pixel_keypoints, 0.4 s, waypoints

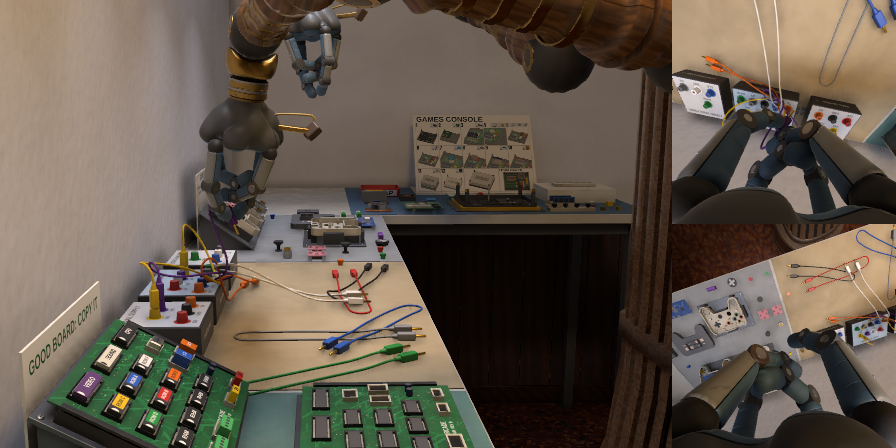R -42 -288 1647, 7 100 6, -87 9 -48, 0, tips 0 20 149, 20 0 179, 0 -24 108, -19 0 179. L -164 -20 1229, -16 95 28, 81 29 -50, 0, tips 0 -20 148, 13 0 176, 0 24 108, -13 -2 175. Base. Camera 383, 0 -98 -18

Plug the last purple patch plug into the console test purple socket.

R475212500t500506494i500500500m500498505r500500500 L391371490376474507369465508t500494493i486500491m500501506r513501492 B500500500
